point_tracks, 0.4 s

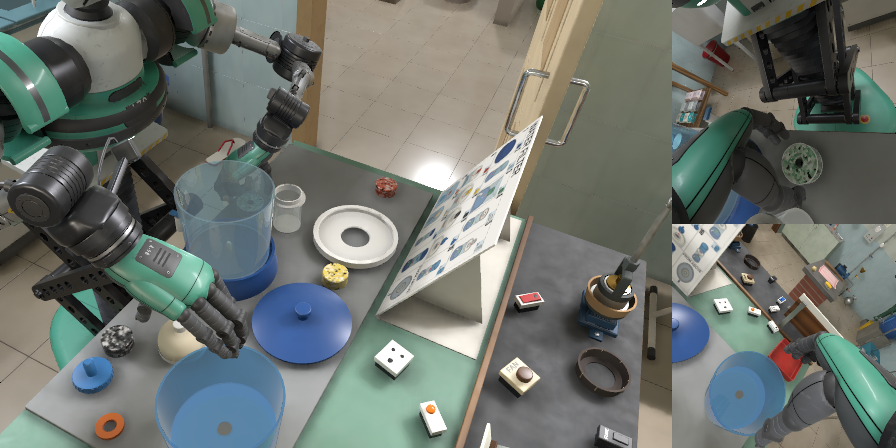R -170 116 642, -6 74 67, 98 16 -9, 96, tips 15 -12 123, 21 106 124, 4 106 125, -13 107 122, -28 104 102. L -183 -66 1148, 5 72 69, 98 -16 9, 63, tips 15 -8 124, 24 -86 126, 6 -86 125, -10 -40 66, -22 -39 59. Base. Camera 800, 9 -74 -67
0: (176.3, 248.9, 0.562)
1: (142.8, 312.9, 0.648)
2: (237.8, 330.4, 0.637)
3: (0.015, -0.012, 0.123)
4: (0.021, 0.106, 0.124)
5: (0.004, 0.106, 0.125)
6: (-0.013, 0.107, 0.122)
7: (-0.028, 0.104, 0.102)
10: (237.6, 144.2, 1.066)
11: (267.4, 188.3, 1.152)
12: (227.9, 194.4, 1.145)
13: (0.015, -0.008, 0.124)
14: (0.024, -0.086, 0.126)
15: (0.006, -0.086, 0.125)
16: (-0.010, -0.040, 0.066)
17: (-0.022, -0.039, 0.059)
base: (0.000, 0.000, 0.000)

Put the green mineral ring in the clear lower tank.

0: (176.3, 248.8, 0.562)
1: (142.9, 312.9, 0.648)
2: (237.8, 330.4, 0.637)
10: (239.0, 155.7, 1.087)
11: (266.4, 198.7, 1.173)
12: (230.7, 204.2, 1.165)
13: (0.015, -0.012, 0.124)
14: (0.024, -0.084, 0.126)
15: (0.006, -0.084, 0.125)
17: (-0.021, -0.040, 0.059)
